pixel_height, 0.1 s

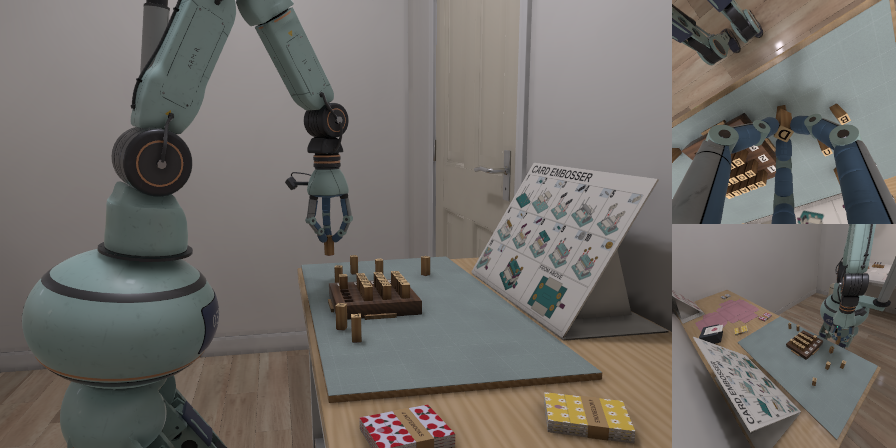R -23 238 1170, -1 100 0, 80 0 61, 15, tips 0 -15 146, 15 8 146, -13 7 146. Base. Camera 364, -1 18 98, 100 3 0

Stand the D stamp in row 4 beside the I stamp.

R334240125499454499485t500503499i494498498m506497497 B500500500
